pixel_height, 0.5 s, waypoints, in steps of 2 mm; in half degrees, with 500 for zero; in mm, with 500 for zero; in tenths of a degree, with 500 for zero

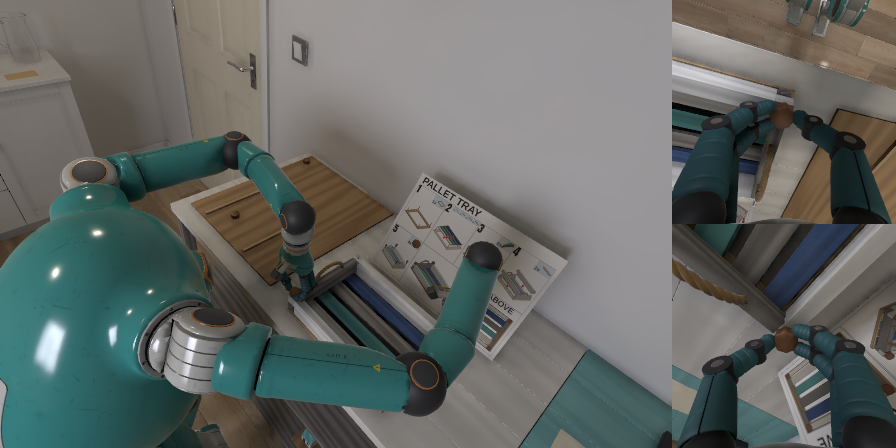R 348 777 546, 0 100 -2, 6 2 100, 17, tips 0 -17 145, 12 16 146, -12 17 146. L -24 777 634, 0 100 0, -81 0 58, 17, tips 0 17 145, 12 -17 146, -12 -17 146. Base. Camera 1683, 7 66 75, 99 -10 0

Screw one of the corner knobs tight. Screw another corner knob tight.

R449328453501520499485t500512495i500490497m500491498 L294289453500520500485t500488495i500508497m500510497 B500500500
